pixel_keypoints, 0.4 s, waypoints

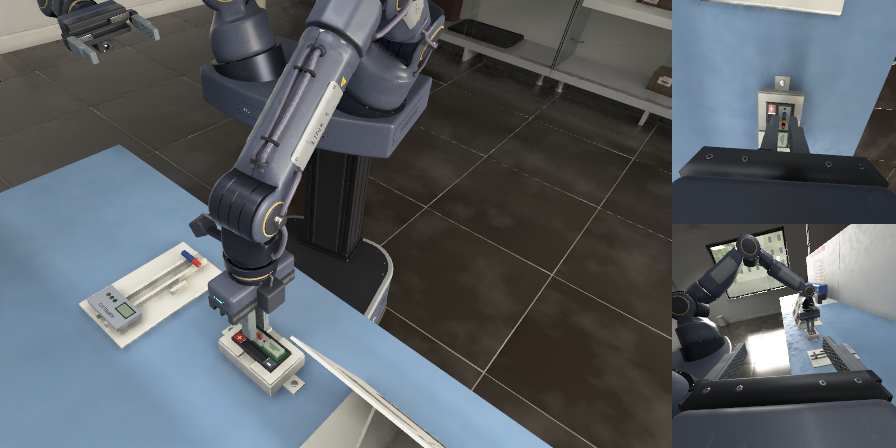R -378 -320 865, 73 54 -42, -69 53 -50, 110. L -116 146 701, -8 75 66, 64 -47 60, 13. Base. Camera 636, 7 -75 -66

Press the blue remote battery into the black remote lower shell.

R254194500320213500254250500 L395505512423584516375608504 B500500500
